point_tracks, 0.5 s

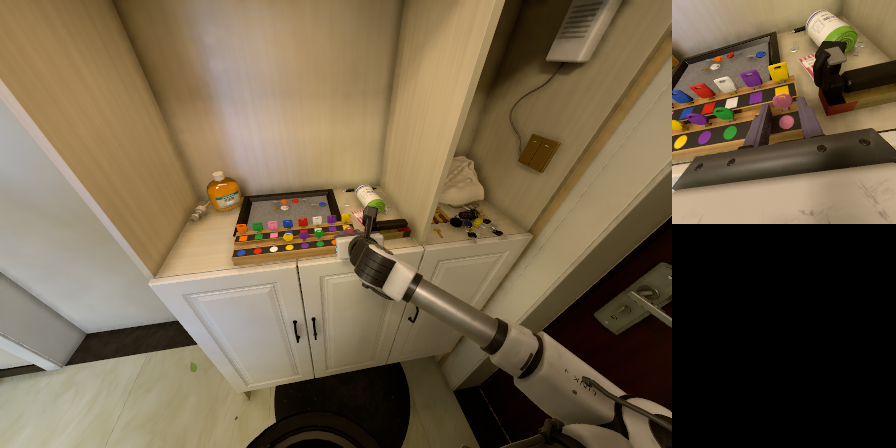R 40 29 633, -16 -22 96, 99 -10 14, 35. Base. Head -12 38. Camera 460, 0 -79 -61
0: (360.3, 247.0, 0.518)
1: (339.4, 234.4, 0.630)
2: (358.6, 232.3, 0.637)
base: (0.000, 0.000, 0.000)
head: (-0.212, 0.662)

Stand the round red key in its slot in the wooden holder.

0: (360.3, 233.6, 0.505)
1: (339.7, 228.8, 0.620)
2: (358.8, 226.7, 0.627)
head: (-0.213, 0.662)
